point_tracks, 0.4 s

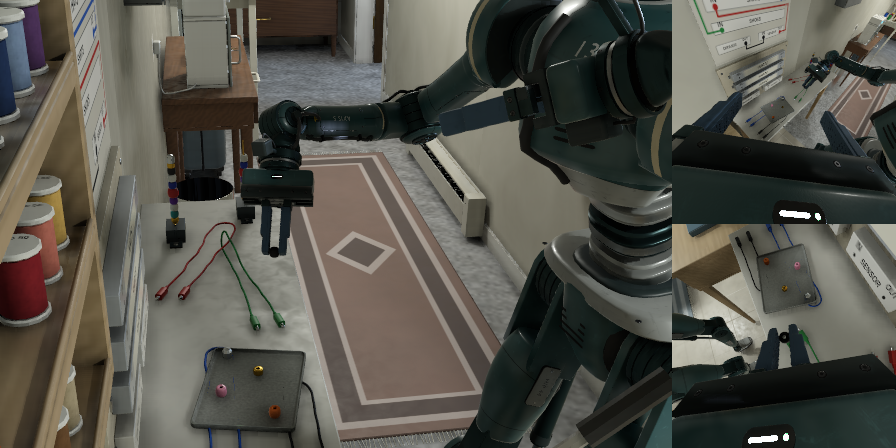R -96 35 1279, -4 96 -28, -100 -3 4, 15. L 145 -102 761, -68 12 72, 69 -22 69, 110. Base. Camera 719, 2 -90 -43
0: (278.1, 172.8, 1.313)
1: (284.5, 246.0, 1.279)
2: (262.1, 245.2, 1.280)
10: (611.6, 80.6, 0.675)
11: (528.6, 103.8, 0.806)
12: (449.8, 121.9, 0.717)
base: (0.000, 0.000, 0.000)

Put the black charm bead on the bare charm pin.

0: (287.7, 145.1, 1.368)
1: (277.0, 214.0, 1.333)
2: (259.9, 211.0, 1.342)
10: (611.7, 80.3, 0.675)
11: (528.6, 103.7, 0.806)
12: (449.8, 121.8, 0.716)
